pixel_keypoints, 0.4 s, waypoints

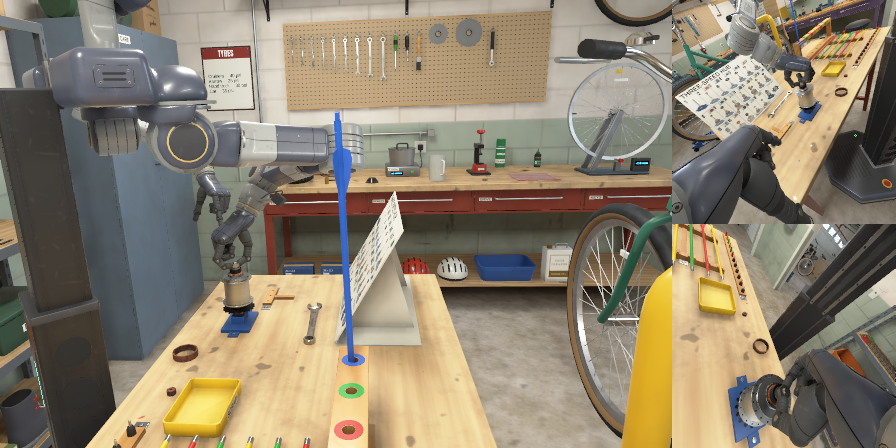R -245 108 1137, 4 97 26, -77 19 -61, 4, tips 17 33 106, 18 59 108, 6 44 69, -9 40 62, -21 39 55. L -377 -11 1396, -12 99 5, -80 -13 59, 71, tips 15 12 123, 15 -104 124, 6 -44 74, -10 -40 66, -21 -39 60. Base. Camera 1393, -3 -97 -26

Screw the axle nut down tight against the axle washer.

R394493500402565492396566507t501508496i502489495m500500496r499500497l500501497 L377433500364490498382496502t500500500i500498500m500500500r500500500l500500500 B500500500
